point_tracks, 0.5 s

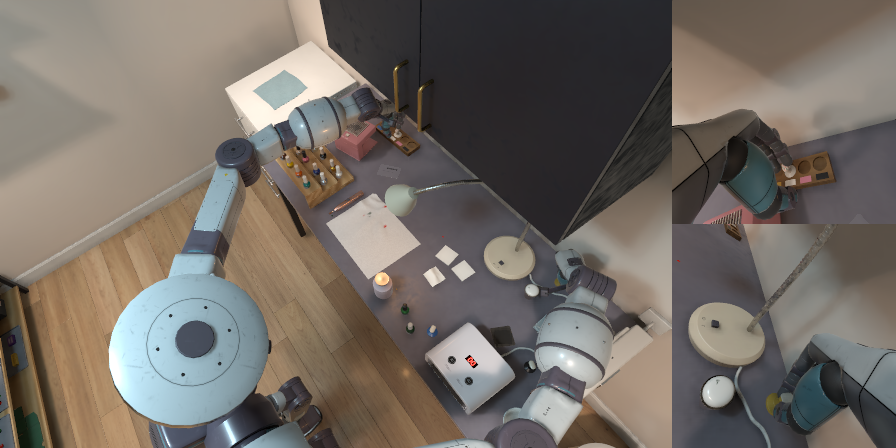R 682 165 1264, 32 51 80, 12 -86 49, 0, tips 21 44 153, 25 70 155, 9 54 81. L 211 -356 1576, 17 48 86, -56 76 -32, 30, tips 21 -33 153, 33 -83 155, 9 -84 154. Base. Camera 1339, -16 -50 -85
0: (567.5, 260.7, 1.168)
1: (563.1, 281.2, 1.259)
2: (562.1, 275.0, 1.269)
3: (0.021, 0.044, 0.153)
4: (0.025, 0.070, 0.155)
5: (0.009, 0.054, 0.081)
10: (389.8, 104.5, 1.473)
11: (388.0, 132.4, 1.568)
12: (395.0, 123.1, 1.584)
13: (0.021, -0.033, 0.153)
14: (0.033, -0.083, 0.155)
15: (0.009, -0.084, 0.154)
base: (0.000, 0.000, 0.000)

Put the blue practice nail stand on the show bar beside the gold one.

0: (570.7, 261.5, 1.140)
1: (565.6, 282.5, 1.231)
2: (564.6, 276.1, 1.241)
3: (0.023, 0.054, 0.150)
4: (0.026, 0.059, 0.150)
5: (0.009, 0.055, 0.078)
10: (389.4, 104.6, 1.466)
11: (386.8, 133.4, 1.559)
12: (394.9, 123.8, 1.577)
13: (0.022, -0.031, 0.153)
14: (0.033, -0.085, 0.155)
15: (0.009, -0.086, 0.154)
